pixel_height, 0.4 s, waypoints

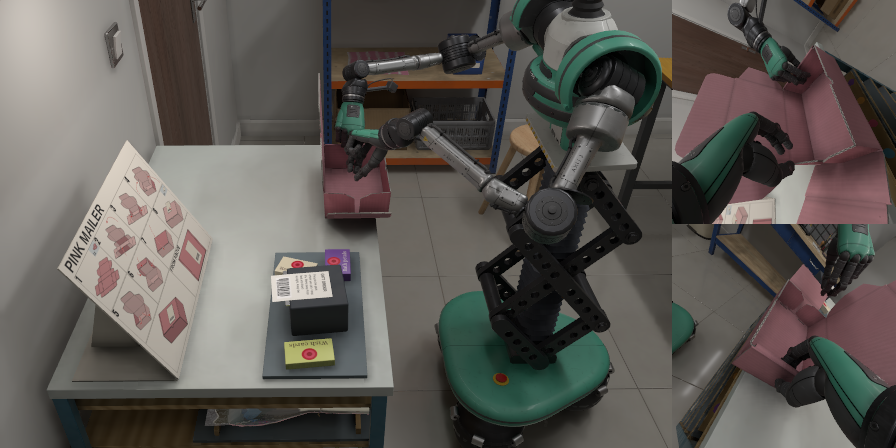R 48 856 1516, -9 100 -3, -3 -4 -100, 3, tips 16 40 122, 23 58 124, 7 59 123, -11 44 56, -22 42 51. L 49 772 1284, -48 87 -8, 33 9 -94, 15, tips 13 -30 124, 23 -61 125, 6 -60 124, -10 -41 61, -22 -40 55. Base. Camera 901, 0 58 81, 100 0 0

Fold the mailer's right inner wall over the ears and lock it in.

R352156034501501499497t504527487i498488496m499488495r500500500l500500500 L357176141521470499518t502509500i500489500m500487500r500500502l501502503 B500500500
